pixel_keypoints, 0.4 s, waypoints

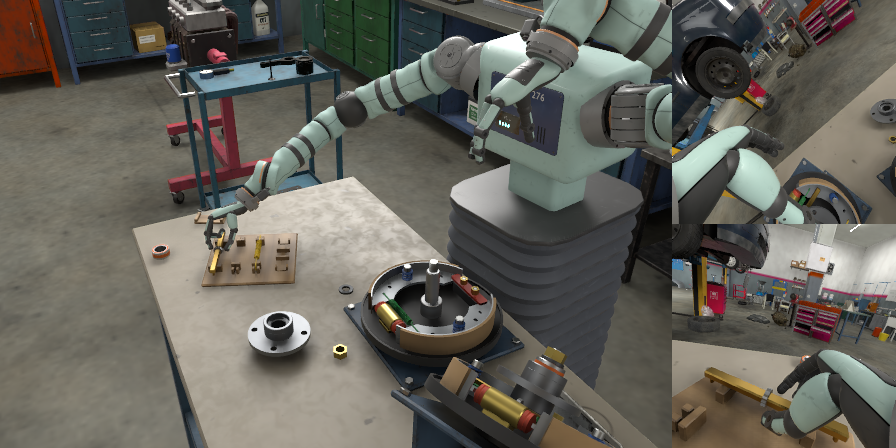R -278 52 1452, -9 99 -9, -99 -10 -8, 14, tips 13 20 105, 13 58 105, 6 36 62. L 224 -107 818, 3 86 51, 84 -30 45, 81, tips 13 10 103, 18 -89 104, 3 -90 105. Base. Camera 814, -3 -86 -51

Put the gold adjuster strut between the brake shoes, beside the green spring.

R388457500388532500378530500t500508500i500495500m500500500 L676246500 B500500500
